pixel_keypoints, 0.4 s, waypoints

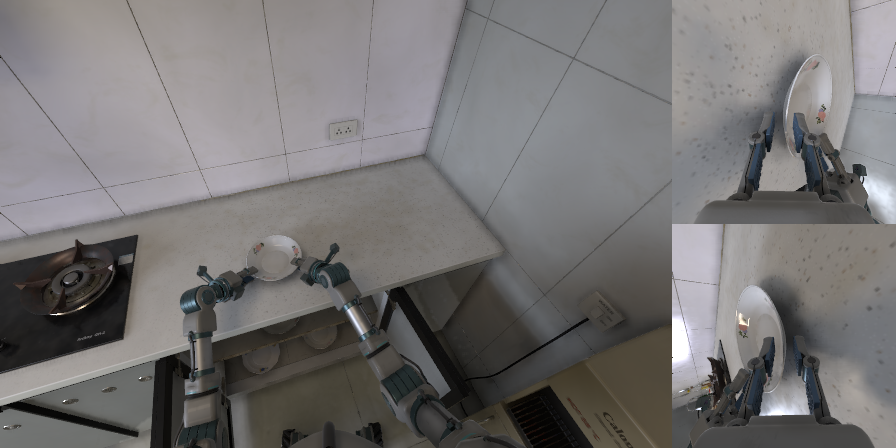R -125 137 998, -56 -4 83, 60 67 44, 24. L -277 165 970, 35 -14 92, 44 -85 -30, 24. Base. Camera 1279, 0 -66 -76

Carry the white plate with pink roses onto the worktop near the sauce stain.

R490572448465554450475570456 L374603436406571442400592446 B500500500
